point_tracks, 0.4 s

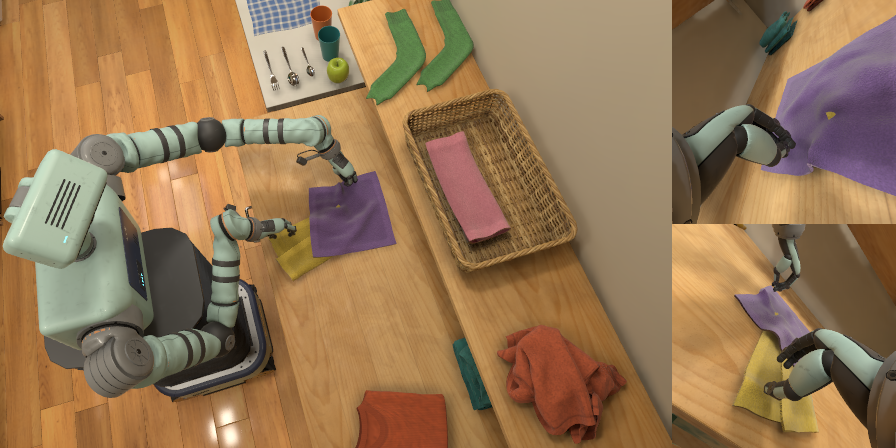R -156 28 1380, 17 34 92, 95 -30 -6, 32, tips 12 17 105, 18 62 106, 3 62 105. L 30 -126 1441, 10 41 91, -82 -49 31, 0, tips 12 -46 97, 18 -41 102, 4 -37 97. Base. Camera 2130, -4 -38 -93
0: (268.2, 217.9, 1.269)
1: (272.0, 235.4, 1.382)
2: (289.1, 229.9, 1.378)
3: (0.012, 0.017, 0.105)
4: (0.018, 0.062, 0.106)
5: (0.003, 0.062, 0.105)
10: (341.7, 159.7, 1.332)
11: (342.3, 179.4, 1.444)
12: (347.8, 182.5, 1.438)
13: (0.012, -0.046, 0.097)
14: (0.018, -0.041, 0.102)
15: (0.004, -0.037, 0.097)
base: (0.000, 0.000, 0.000)

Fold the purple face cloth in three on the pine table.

0: (279.7, 221.1, 1.234)
1: (280.5, 239.8, 1.345)
2: (298.1, 233.0, 1.346)
3: (0.012, 0.016, 0.105)
4: (0.018, 0.061, 0.105)
10: (329.0, 155.0, 1.309)
11: (324.4, 173.8, 1.425)
12: (341.6, 179.0, 1.413)
13: (0.012, -0.015, 0.104)
14: (0.019, -0.063, 0.106)
15: (0.003, -0.063, 0.105)
